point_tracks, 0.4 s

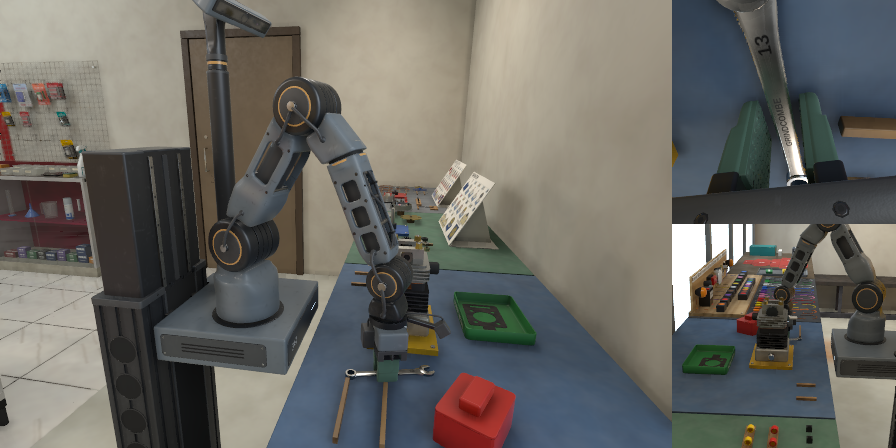R 95 279 705, -1 97 25, 9 25 -97, 23. Base. Camera 456, 1 -97 -25
0: (387.3, 311.6, 0.675)
1: (382.0, 361.4, 0.726)
2: (386.8, 375.6, 0.684)
base: (0.000, 0.000, 0.000)

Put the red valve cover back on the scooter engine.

0: (389.1, 302.4, 0.667)
1: (383.0, 352.3, 0.722)
2: (389.4, 368.7, 0.672)
